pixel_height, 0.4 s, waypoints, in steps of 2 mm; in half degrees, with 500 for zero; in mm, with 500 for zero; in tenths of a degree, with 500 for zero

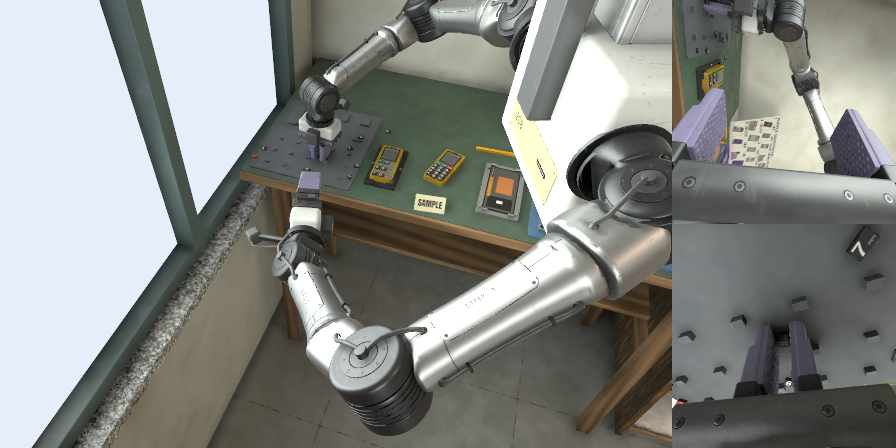R -29 907 1072, 0 100 0, 89 0 -45, 14. L -39 742 741, 9 0 100, 0 -100 0, 94. Base. Camera 1787, 1 74 67, 100 -1 0

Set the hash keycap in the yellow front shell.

R320151440500500501494 B500500500
